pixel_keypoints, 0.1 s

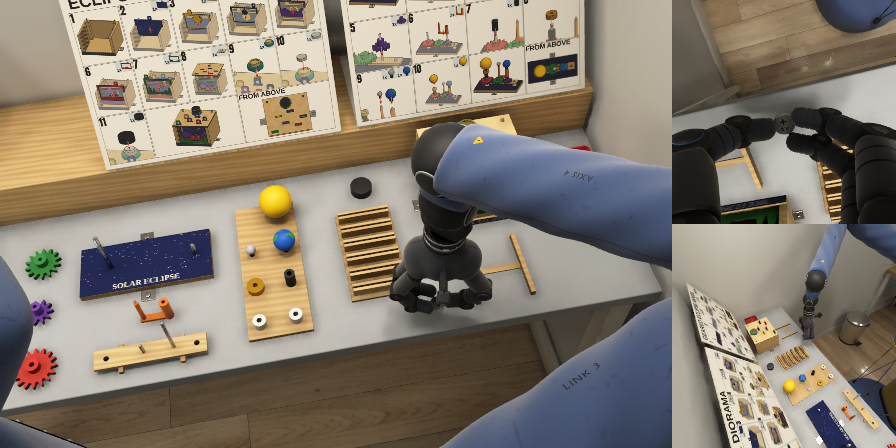R 162 125 1197, 6 58 81, -99 -7 13, 12, tips 0 -20 159, 15 16 160, -15 14 160. Base. Camera 1096, -6 -58 -81

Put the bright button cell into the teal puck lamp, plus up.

R605525465607591468595590467t500504497i500497498m500497498 B500500500
